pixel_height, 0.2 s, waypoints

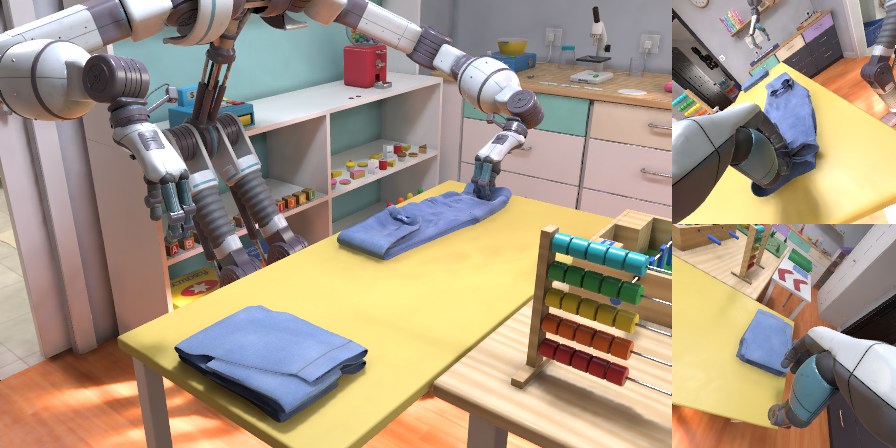R -300 431 1052, -7 100 6, 62 9 -78, 69, tips 21 14 153, 30 102 154, 6 103 155. L 388 613 1653, -10 99 -12, 65 16 75, 0, tips 23 -53 149, 29 -73 153, 6 -72 152. Base. Camera 635, -1 39 92, 100 2 0

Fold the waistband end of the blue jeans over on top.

R167220204500500500501t500500500i500500500m500499500 L484194019498500503500t502484493i500516494m500505498 B500500500
